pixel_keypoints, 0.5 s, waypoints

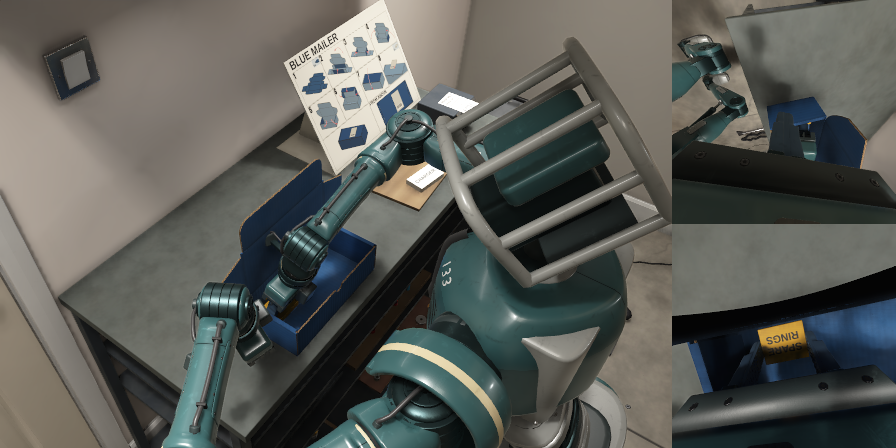R -108 159 1199, -27 56 79, 57 -57 60, 58. L -138 192 1008, 6 39 92, -57 -74 35, 0. Base. Camera 979, 1 -71 -70

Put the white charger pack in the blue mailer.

R458573501431640498459597503 L402644500 B500500500
